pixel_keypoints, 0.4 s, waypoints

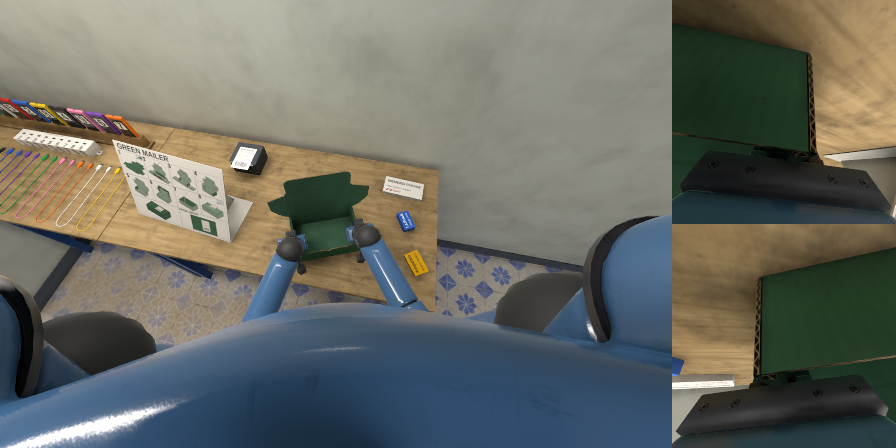R 73 19 943, -10 -10 99, -98 17 -8, 13. L -157 59 925, -10 -9 99, -98 17 -9, 20. Base. Camera 880, 0 -44 -90

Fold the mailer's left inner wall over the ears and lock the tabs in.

R524513506523505505511508504 L457533520452525516465521517 B500500500
